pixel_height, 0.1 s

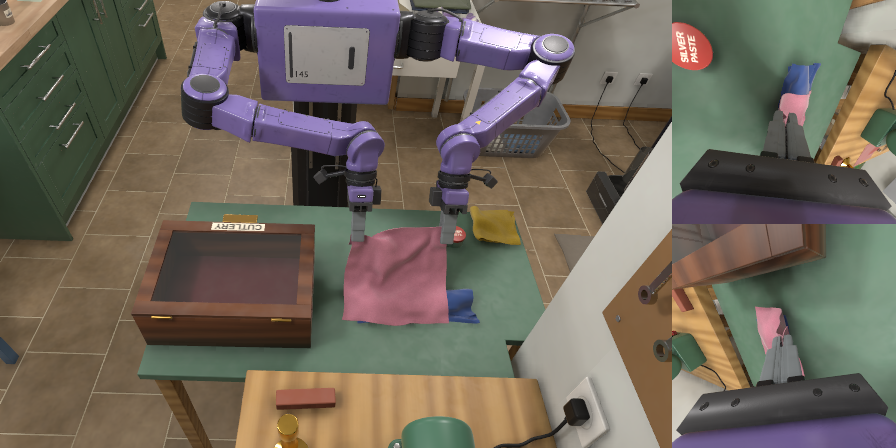R 80 801 708, 1 90 -44, -1 44 90, 3. L 282 800 707, 0 90 -44, 0 -44 -90, 6. Base. Camera 931, 3 73 68, 100 -4 0

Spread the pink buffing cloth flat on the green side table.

R355232101511500500501 L440234101511500500501 B500500500
